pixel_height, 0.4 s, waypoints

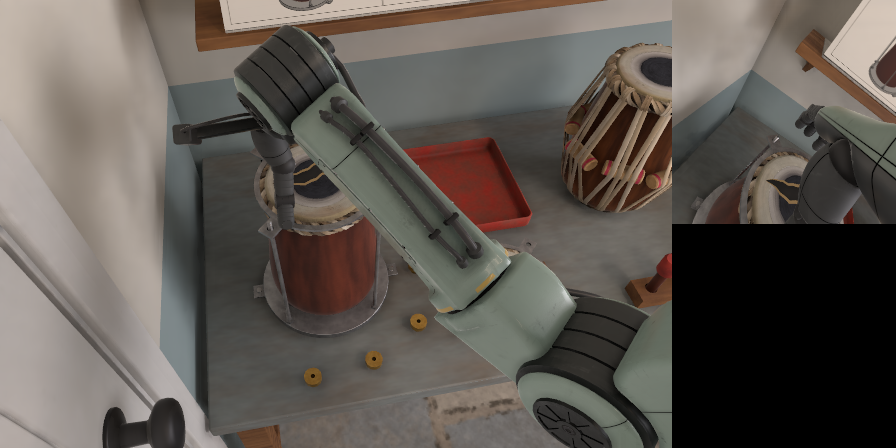R -88 506 483, -2 100 0, -13 0 99, 115, tips 18 -40 130, 27 153 128, 6 152 130, -18 138 132. Base. Camera 795, -2 79 61, 100 3 0

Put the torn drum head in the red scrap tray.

R280171284500500500500t502497496i500502498m500504497r502518490 B500500500
